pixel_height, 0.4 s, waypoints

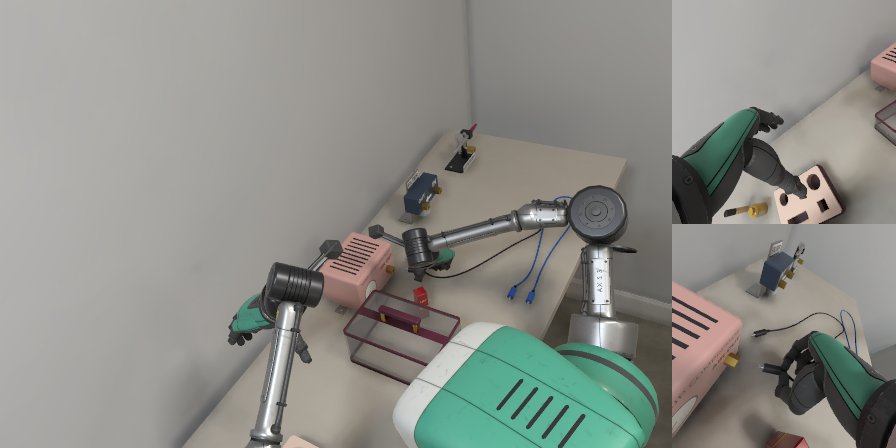R 24 1016 1039, -17 98 11, 53 -1 85, 0, tips 17 37 106, 20 53 108, 6 44 63, -10 43 56, -22 42 51. L -232 775 676, 0 100 0, 80 0 -59, 96, tips 15 12 123, 21 -106 124, 4 -106 125, -13 -107 122, -28 -104 102. Base. Camera 1053, -11 62 77, 98 17 0

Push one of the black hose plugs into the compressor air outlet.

R418280027499519501501t502510495i502491494m500500500r500500500l501500500 L277342279500500500500 B500500500
